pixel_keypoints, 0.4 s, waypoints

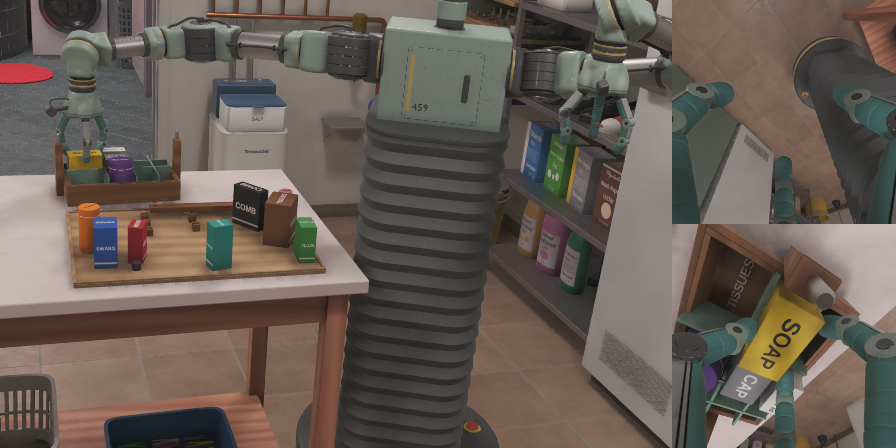R -591 -169 2108, -8 92 38, -38 -38 85, 57, tips 0 -33 148, 33 20 148, -33 20 148. L 481 -160 1684, -8 93 37, -97 1 -23, 92, tips 0 53 146, 47 -27 147, -46 -27 147. Base. Camera 1648, 8 -93 -37

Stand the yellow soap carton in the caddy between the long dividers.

R248321502252402504247390498t500508497i496492499m505492498 L766277500728371501779372500t500499500i499500500m500500500 B500500500
